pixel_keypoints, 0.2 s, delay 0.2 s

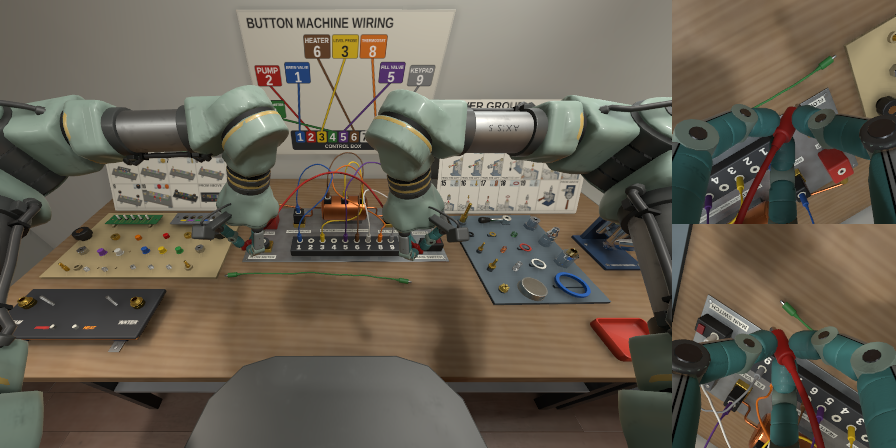R 153 42 455, 30 66 69, -96 19 23, 9, tips 0 -14 145, 11 6 145, -9 6 145. L -170 37 460, -27 66 70, -96 -14 -23, 9, tips 0 15 145, 9 -6 145, -10 -7 144. Base. Head 0 42. Camera 549, 0 -74 -68

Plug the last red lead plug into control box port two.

R535449545551518535541519533t500507497i485495492m514496493 L398426606404493601414491598t500497499i483504491m517503491 B500500500 E500500
